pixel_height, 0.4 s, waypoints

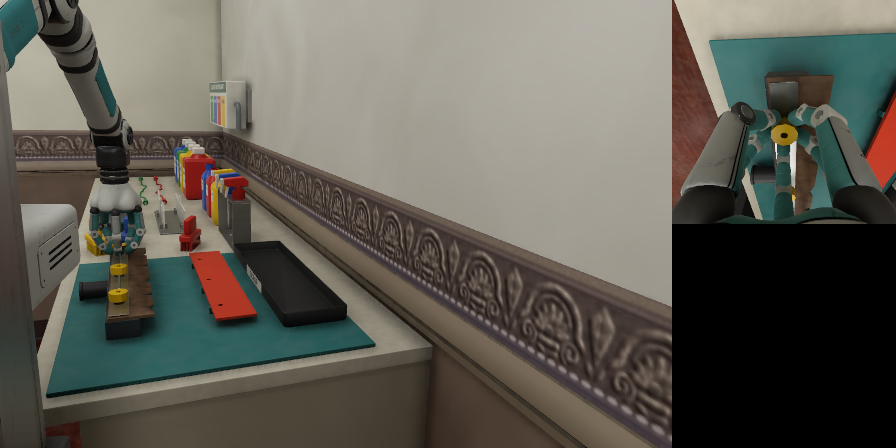R -480 341 1139, 0 100 0, 83 0 -56, 24, tips 0 -21 145, 20 -5 146, 10 17 146, -12 15 146, -18 -7 146. Camera 411, 1 23 97, 100 -3 0

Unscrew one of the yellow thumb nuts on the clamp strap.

R118246071500401500485t500522486i467509475m482470475r521473475l531514475
